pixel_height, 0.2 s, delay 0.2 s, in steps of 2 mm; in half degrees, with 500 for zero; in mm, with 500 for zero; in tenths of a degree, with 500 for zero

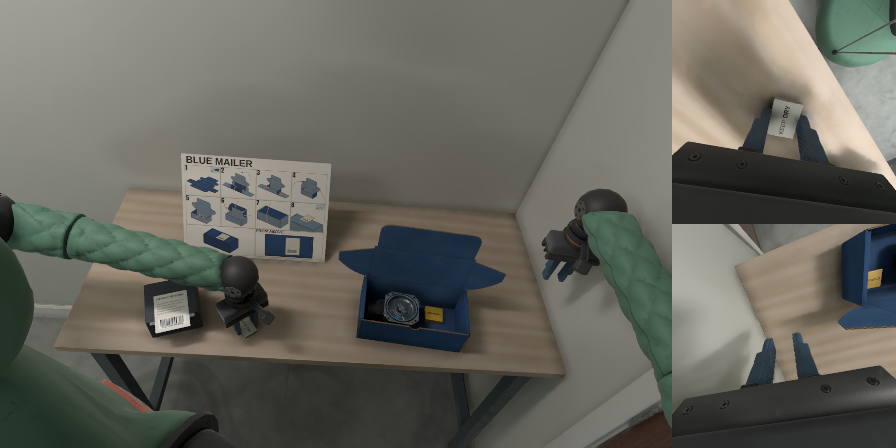R 549 810 597, 0 100 0, -99 0 12, 24. L -155 1018 558, 0 100 0, -81 0 -59, 34. Base. Camera 1882, 5 75 66, 100 -7 0

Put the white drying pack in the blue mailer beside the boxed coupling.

R554273536 L244319445500500500498 B500500500
